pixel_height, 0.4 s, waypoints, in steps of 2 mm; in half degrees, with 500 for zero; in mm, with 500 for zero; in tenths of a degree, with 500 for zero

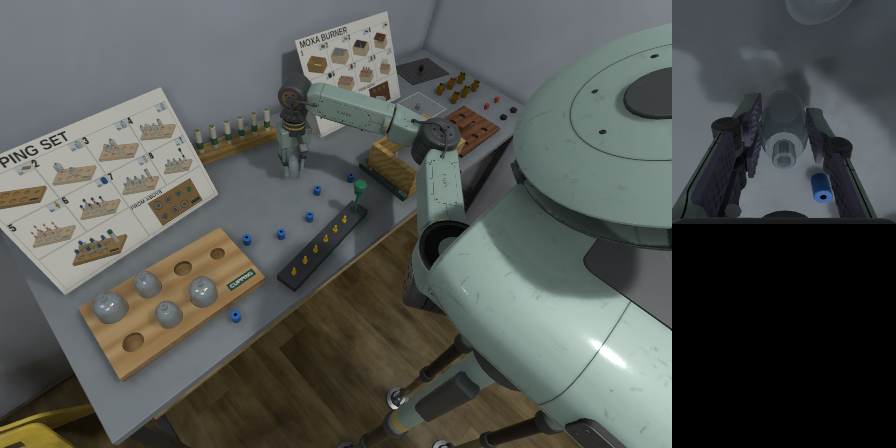R -42 753 792, 0 100 0, 92 0 39, 36. Base. Camera 1610, 9 79 61, 99 -11 0

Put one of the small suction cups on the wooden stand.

R290160442500499501494 B500500500
